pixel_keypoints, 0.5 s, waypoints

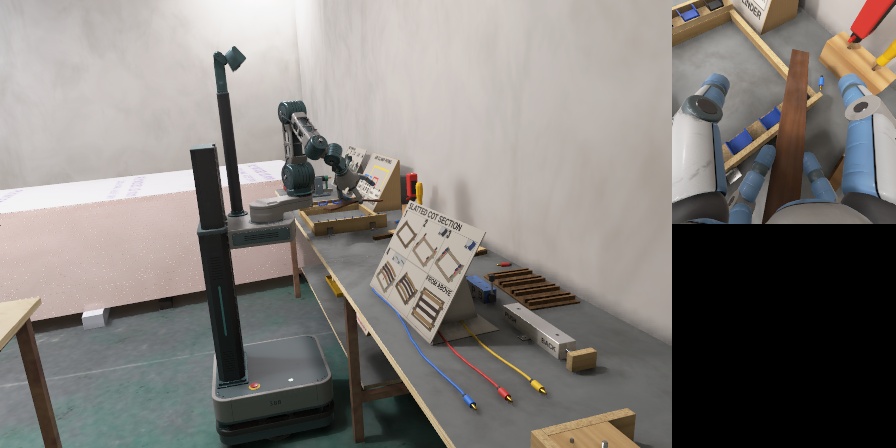R 84 -125 2140, 37 59 72, 46 56 -69, 118, tips 0 -93 157, 93 0 158, 0 44 159, -27 0 158. Base. Camera 597, -7 -97 -25

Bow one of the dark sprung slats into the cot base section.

R499429570489444559510461586t500500500i500500500m500483495r510500496
